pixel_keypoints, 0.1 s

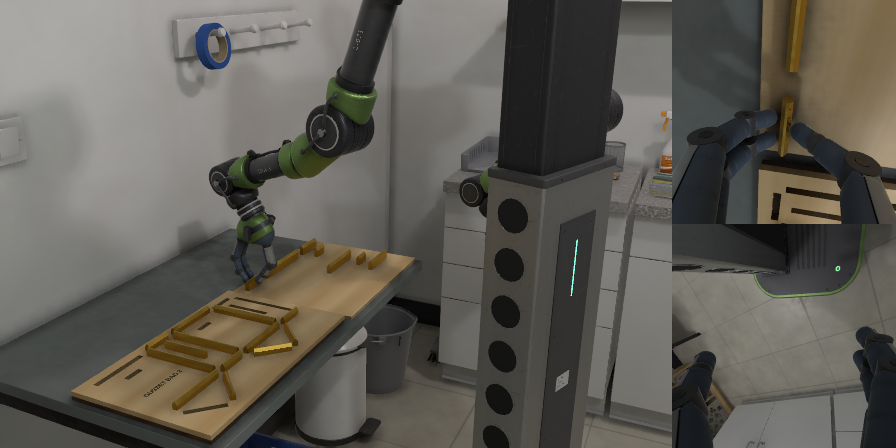R 435 133 1729, 20 97 11, -65 4 76, 126, tips 0 -75 146, 12 74 147, -12 74 147. L -190 119 1680, -9 93 36, 89 23 -39, 12, tips 0 15 145, 12 -15 146, -12 -14 146. Base. Camera 1484, -1 -95 -32

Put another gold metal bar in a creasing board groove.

R673509500708583500656581500i500500500m500500500 L419507501422580502412576500t500496500i500503501m500504500 B500500500
